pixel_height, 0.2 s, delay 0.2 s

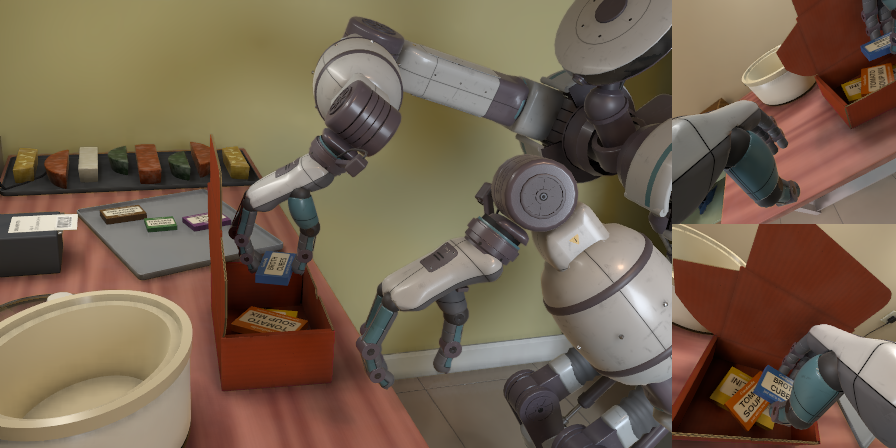R -66 479 1031, 0 100 1, -100 0 8, 45, tips 22 24 153, 30 89 155, 6 89 154. L 120 493 787, 0 100 0, 96 0 29, 58, tips 21 -19 153, 30 -97 154, 6 -97 155. Base. Camera 613, 2 37 93, 100 -5 0

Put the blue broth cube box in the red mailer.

R272264134498498501485t500510499i500494499m500497500 L412361120500500500500t500500500i500500500m500501499 B500500500
